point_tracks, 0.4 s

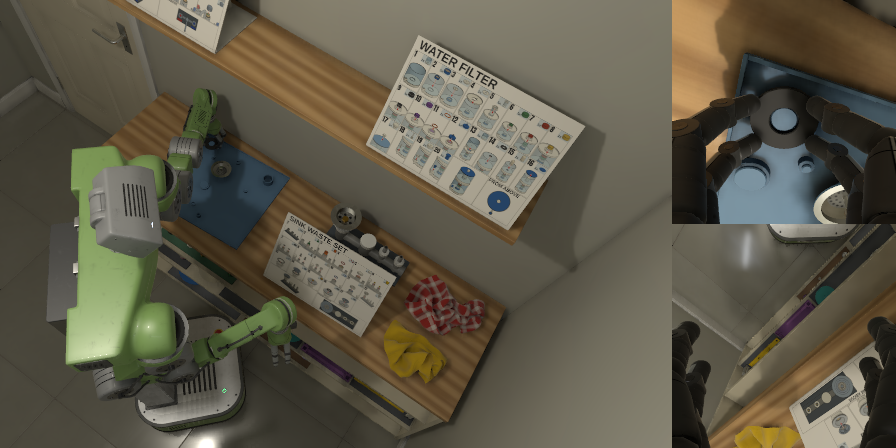R -179 354 1578, -11 46 88, -20 -88 43, 126, tips 18 -74 147, 18 74 147, -18 74 147, -18 -74 147. L -510 -338 2089, -12 46 88, 97 25 0, 35, tips 18 25 146, 18 -26 146, -18 -27 147, -18 27 147. Base. Camera 1775, 12 -46 -88
0: (277.5, 326.5, 1.473)
1: (280.7, 361.0, 1.547)
2: (273.5, 314.9, 1.610)
3: (0.018, -0.074, 0.147)
4: (0.018, 0.074, 0.147)
5: (-0.018, 0.074, 0.147)
6: (-0.018, -0.074, 0.147)
10: (207.5, 121.8, 1.984)
11: (216.9, 142.1, 2.089)
12: (203.9, 138.8, 2.089)
13: (0.018, 0.025, 0.146)
14: (0.018, -0.026, 0.146)
15: (-0.018, -0.027, 0.147)
16: (-0.018, 0.027, 0.147)
base: (0.000, 0.000, 0.000)

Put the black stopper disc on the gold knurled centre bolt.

0: (277.6, 326.5, 1.473)
1: (280.7, 360.9, 1.547)
2: (273.6, 314.8, 1.610)
10: (211.7, 120.7, 1.955)
11: (219.1, 140.8, 2.061)
12: (209.5, 138.3, 2.061)
13: (0.018, 0.021, 0.146)
14: (0.018, -0.021, 0.145)
15: (-0.018, -0.021, 0.145)
16: (-0.018, 0.020, 0.145)
